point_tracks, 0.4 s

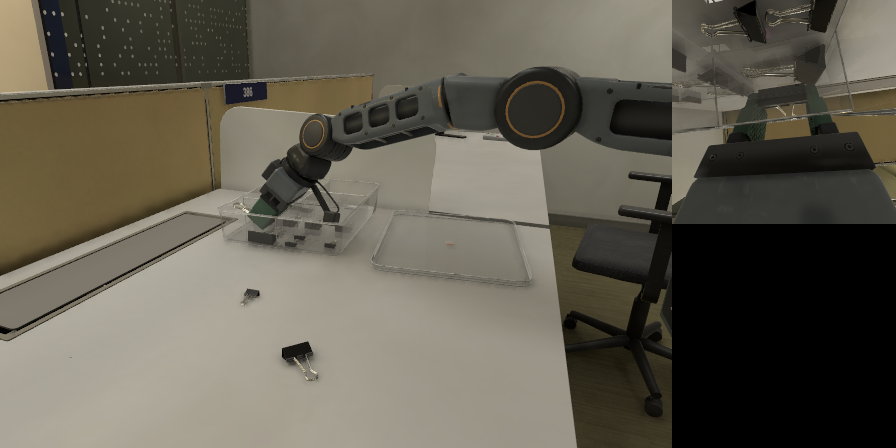R -130 -21 856, -61 66 44, -32 31 -90, 49. Camera 312, 1 -94 -33
0: (302.7, 166.2, 0.804)
1: (273.3, 206.9, 0.887)
2: (256.5, 217.5, 0.825)

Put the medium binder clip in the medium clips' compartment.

0: (302.7, 166.1, 0.804)
1: (275.0, 205.7, 0.894)
2: (254.5, 218.6, 0.819)
